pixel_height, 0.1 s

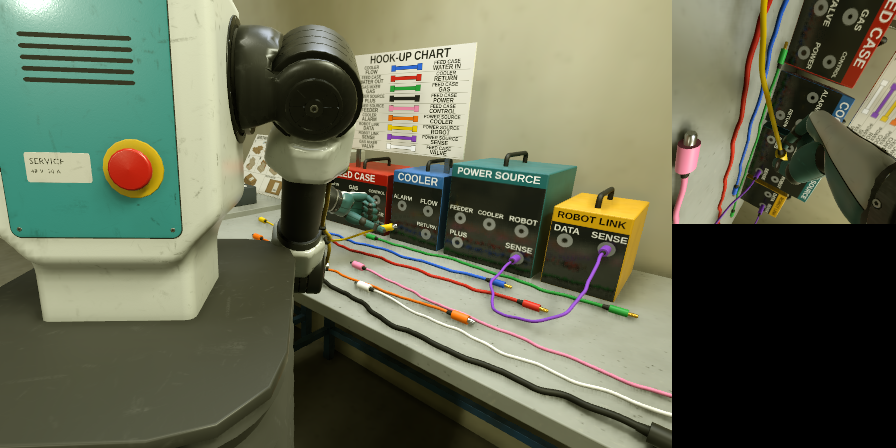R 126 280 949, 86 40 -30, 30 7 95, 4, tips 15 35 124, 15 61 126, 7 45 62, -10 43 55, -22 42 50. Base. Camera 377, 1 28 96, 100 -3 0

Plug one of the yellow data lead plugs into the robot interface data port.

R386219119496481497496t502516494i503482494m500500501r500500500l500500500 B500500500
